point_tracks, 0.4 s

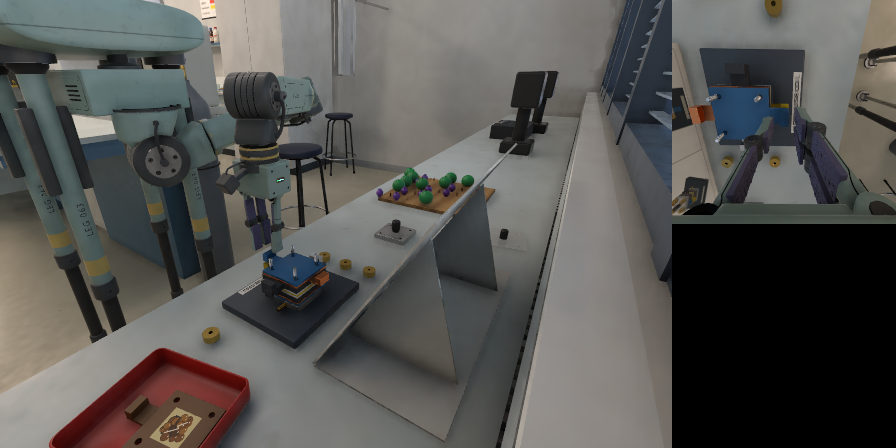R -123 29 606, 1 91 42, -83 -23 52, 26. Base. Camera 386, -1 -91 -42
0: (261.1, 175.1, 0.556)
1: (277.2, 241.8, 0.594)
2: (259.0, 235.5, 0.618)
base: (0.000, 0.000, 0.000)

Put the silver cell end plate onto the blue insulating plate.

0: (297.9, 157.9, 0.592)
1: (314.0, 219.5, 0.639)
2: (289.1, 218.7, 0.644)
